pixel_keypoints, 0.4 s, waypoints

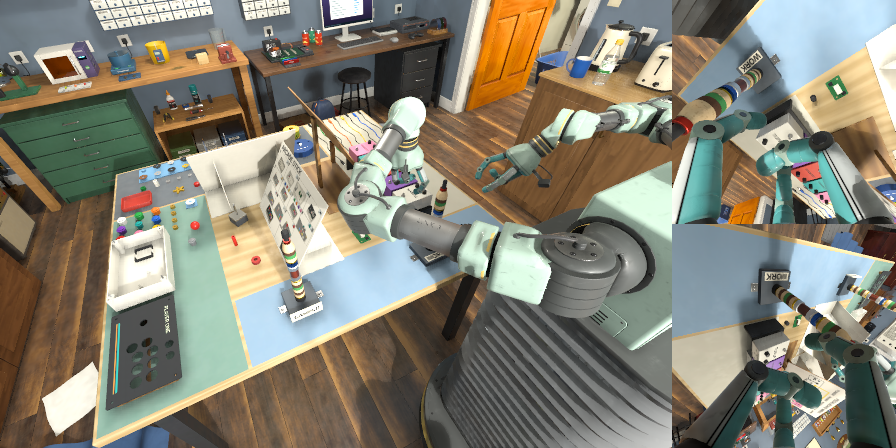R 451 -117 941, -62 56 55, -79 -44 -43, 50, tips 0 28 102, 31 17 147, -31 17 147. L 213 -110 945, 17 66 73, -93 35 -11, 38, tips 0 -19 107, 27 -15 143, -27 -15 143. Base. Camera 857, -5 -71 -70

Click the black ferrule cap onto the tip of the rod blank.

R687400500655448498643432502t500500500i500500501m500500500 L547441625544485615559469621t500493498i502499502m498498502 B500500500
